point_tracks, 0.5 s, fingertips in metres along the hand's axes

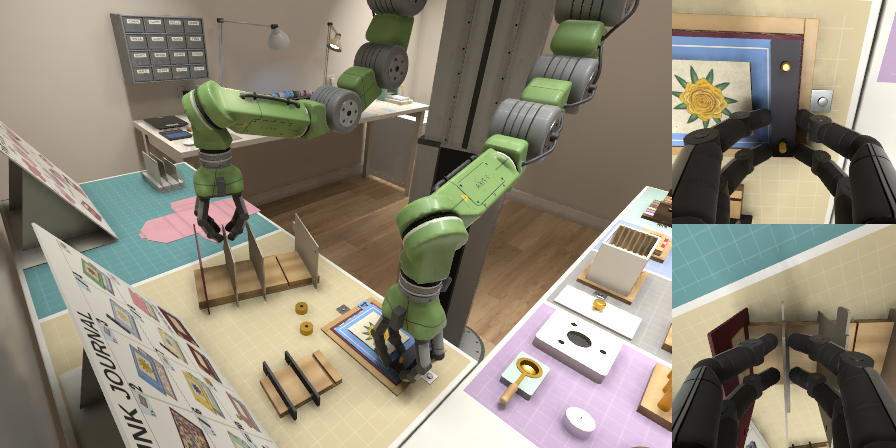R -236 14 778, -5 87 49, 92 -15 36, 8, tips 18 -13 147, 18 12 147, -18 12 147, -18 -12 147. L 111 225 608, -5 87 50, 68 39 -62, 19, tips 18 17 147, 18 -18 146, -18 -18 146, -18 17 147. Base. Camera 518, 5 -87 -49
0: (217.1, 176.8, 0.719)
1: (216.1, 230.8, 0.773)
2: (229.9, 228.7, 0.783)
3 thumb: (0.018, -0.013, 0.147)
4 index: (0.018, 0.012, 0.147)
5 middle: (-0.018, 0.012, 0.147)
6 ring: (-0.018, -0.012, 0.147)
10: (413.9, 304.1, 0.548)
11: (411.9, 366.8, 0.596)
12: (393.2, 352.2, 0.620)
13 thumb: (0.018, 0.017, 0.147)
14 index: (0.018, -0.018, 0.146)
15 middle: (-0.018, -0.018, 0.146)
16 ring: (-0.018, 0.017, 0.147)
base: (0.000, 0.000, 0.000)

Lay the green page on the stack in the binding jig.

0: (217.1, 176.7, 0.719)
1: (218.0, 230.5, 0.774)
2: (228.0, 228.9, 0.782)
3 thumb: (0.018, -0.001, 0.144)
4 index: (0.018, 0.000, 0.143)
5 middle: (-0.018, 0.000, 0.143)
6 ring: (-0.018, 0.000, 0.143)
10: (413.5, 306.5, 0.550)
11: (415.0, 371.4, 0.594)
12: (389.9, 351.7, 0.626)
13 thumb: (0.018, 0.024, 0.147)
14 index: (0.018, -0.025, 0.146)
15 middle: (-0.018, -0.025, 0.146)
16 ring: (-0.018, 0.025, 0.147)
